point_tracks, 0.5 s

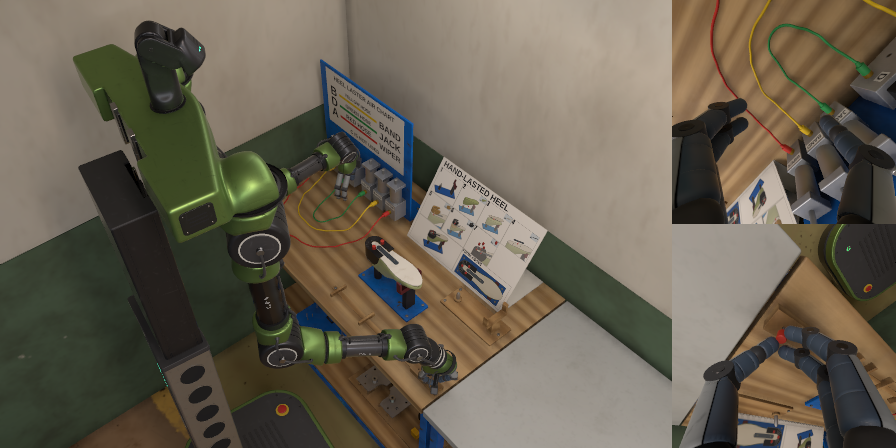R 272 421 1883, 4 53 85, -99 -11 12, 1, tips 0 -14 144, 12 9 146, -12 0 145. L 36 -124 2266, -2 67 74, 36 -69 63, 80, tips 0 49 146, 12 -48 147, -12 -48 147. Base. Camera 2506, -6 -69 -72
0: (438.4, 361.5, 1.781)
1: (438.7, 377.8, 1.882)
2: (430.8, 376.7, 1.884)
3: (0.000, -0.014, 0.144)
4: (0.012, 0.009, 0.146)
5: (-0.012, 0.000, 0.145)
10: (347.4, 158.1, 2.178)
11: (351.3, 175.4, 2.298)
12: (340.7, 195.2, 2.235)
13: (0.000, 0.049, 0.146)
14: (0.012, -0.048, 0.147)
15: (-0.012, -0.048, 0.147)
base: (0.000, 0.000, 0.000)

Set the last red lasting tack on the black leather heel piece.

0: (437.8, 352.5, 1.767)
1: (437.4, 369.4, 1.868)
2: (430.0, 368.5, 1.870)
3: (0.000, -0.011, 0.143)
4: (0.012, 0.004, 0.144)
10: (347.4, 158.1, 2.178)
11: (351.3, 175.4, 2.298)
12: (340.7, 195.3, 2.235)
13: (0.000, 0.049, 0.145)
14: (0.012, -0.048, 0.146)
